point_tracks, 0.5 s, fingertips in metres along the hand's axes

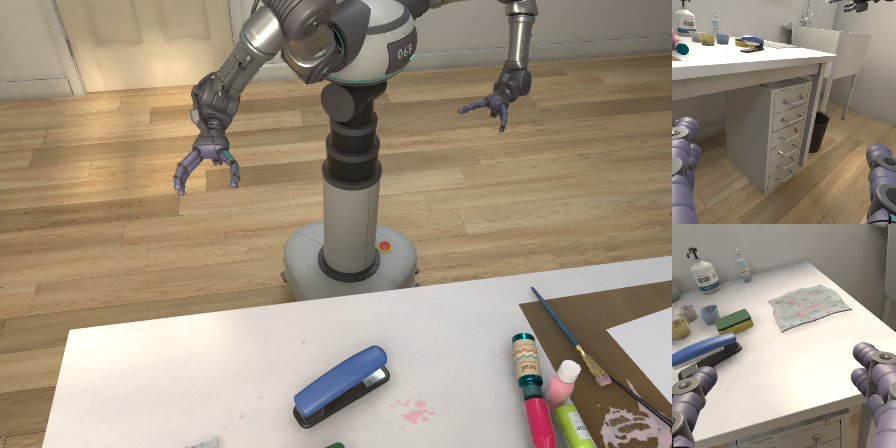R -193 -59 812, 3 85 -52, -99 8 8, 71, tips 0 -42 96, 8 41 97, -8 41 97. L 323 -234 1204, -59 60 -54, -80 -42 42, 83, tips 0 50 96, 8 -49 97, -8 -49 97. Camera 1455, 1 -73 -69
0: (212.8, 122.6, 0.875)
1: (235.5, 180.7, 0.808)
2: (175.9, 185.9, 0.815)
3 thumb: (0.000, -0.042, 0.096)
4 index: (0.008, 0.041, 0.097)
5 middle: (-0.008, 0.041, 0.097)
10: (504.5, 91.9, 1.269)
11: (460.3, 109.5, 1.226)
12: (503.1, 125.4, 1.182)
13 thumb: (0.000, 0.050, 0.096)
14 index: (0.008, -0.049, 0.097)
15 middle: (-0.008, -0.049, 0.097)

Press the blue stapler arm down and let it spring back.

0: (224.9, 166.1, 0.846)
1: (250.8, 230.6, 0.789)
2: (204.0, 230.0, 0.771)
3 thumb: (0.000, -0.028, 0.096)
4 index: (0.008, 0.027, 0.097)
5 middle: (-0.008, 0.027, 0.097)
10: (504.5, 92.1, 1.269)
11: (460.3, 109.7, 1.226)
12: (503.1, 125.5, 1.183)
